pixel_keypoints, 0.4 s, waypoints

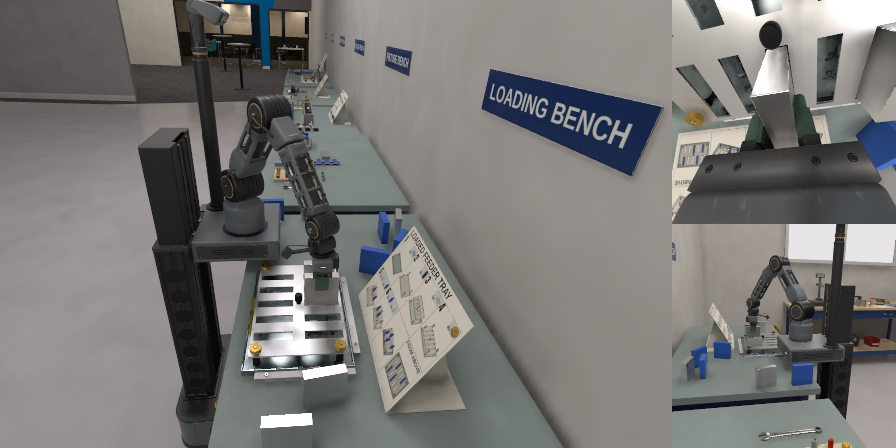R -43 171 1067, -3 88 47, -10 -47 88, 25. Base. Camera 779, 4 -88 -47

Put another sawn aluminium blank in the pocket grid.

R485550515485603525484597504 B499500501
